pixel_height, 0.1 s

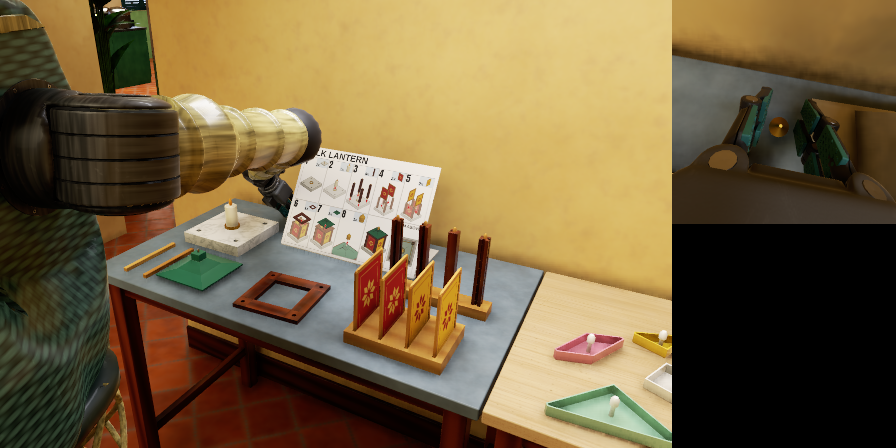R -134 671 1611, 39 77 51, 79 0 -61, 40. Base. Camera 718, 0 41 91, 100 0 0

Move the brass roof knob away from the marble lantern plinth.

R292213036500500500497 B500500500
